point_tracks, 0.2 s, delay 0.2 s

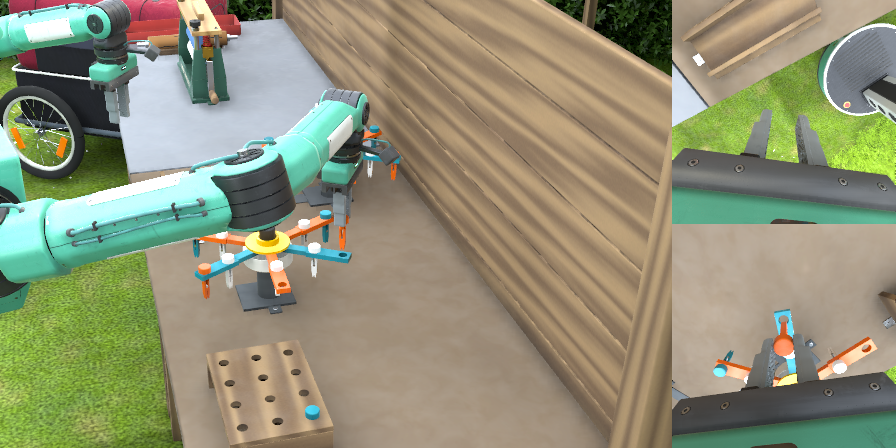R 12 -15 1732, 0 87 50, -28 48 -83, 21. L -462 -234 2010, 0 87 49, -37 45 -81, 28. Base. Camera 1038, 1 -87 -49
0: (342.0, 155.8, 1.672)
1: (344.5, 209.5, 1.749)
2: (338.3, 220.0, 1.715)
10: (111.9, 59.3, 1.952)
11: (112.2, 117.3, 1.991)
12: (124.7, 109.2, 2.030)
base: (0.000, 0.000, 0.000)

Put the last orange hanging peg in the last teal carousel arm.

0: (342.0, 184.2, 1.700)
1: (342.7, 238.7, 1.768)
2: (339.7, 243.9, 1.751)
10: (112.0, 59.3, 1.952)
11: (112.3, 117.3, 1.991)
12: (124.8, 109.3, 2.030)
